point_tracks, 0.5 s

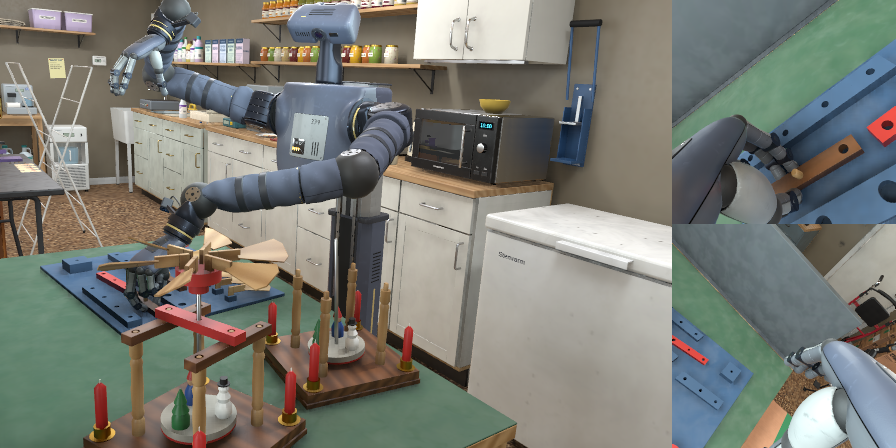R -463 -319 1393, -5 97 24, -66 15 -74, 96, tips 15 -12 123, 21 106 124, 4 106 125, -13 107 122, -28 104 102. L -366 153 1134, -5 97 24, 73 -13 67, 13, tips 15 -31 124, 24 -59 126, 6 -60 125, -10 -40 63, -21 -39 57. Base. Camera 466, 5 -97 -24
0: (140.5, 37.3, 1.364)
1: (163.0, 90.2, 1.436)
2: (119.3, 89.2, 1.350)
3: (0.015, -0.012, 0.123)
4: (0.021, 0.106, 0.124)
5: (0.004, 0.106, 0.125)
6: (-0.013, 0.107, 0.122)
7: (-0.028, 0.104, 0.102)
10: (145.7, 242.2, 1.105)
11: (155.3, 299.4, 1.145)
12: (139.2, 303.1, 1.123)
13: (0.015, -0.031, 0.124)
14: (0.024, -0.059, 0.126)
15: (0.006, -0.060, 0.125)
16: (-0.010, -0.040, 0.063)
17: (-0.021, -0.039, 0.057)
base: (0.000, 0.000, 0.000)

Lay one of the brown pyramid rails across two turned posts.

0: (140.4, 37.3, 1.363)
1: (162.9, 90.2, 1.435)
2: (119.2, 89.2, 1.350)
10: (157.2, 208.6, 1.074)
11: (163.2, 269.1, 1.110)
12: (153.6, 271.3, 1.095)
13: (0.017, -0.046, 0.120)
14: (0.022, -0.052, 0.123)
15: (0.006, -0.053, 0.122)
16: (-0.010, -0.041, 0.058)
17: (-0.021, -0.040, 0.053)
